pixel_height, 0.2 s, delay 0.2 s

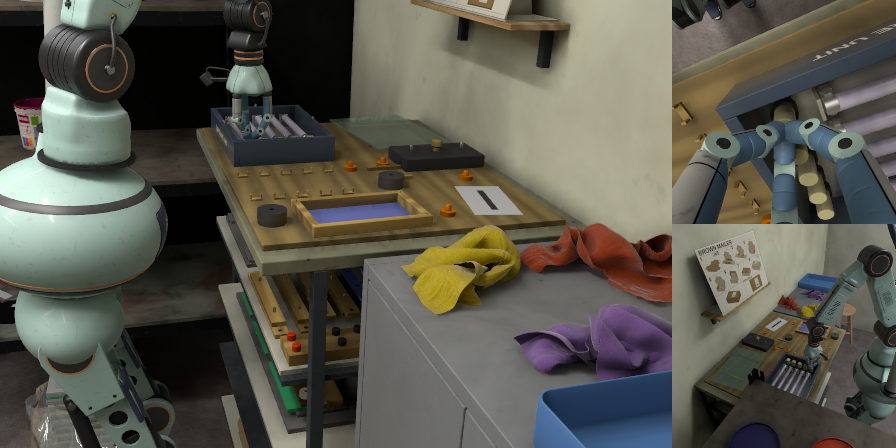R -170 422 1571, 1 100 0, 57 -1 82, 0, tips 0 -6 146, 6 4 146, -6 4 146. Base. Camera 495, 1 37 93, 100 -3 0

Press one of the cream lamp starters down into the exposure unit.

R249139058500500500567t500541461i456474440m545474439 B500500500
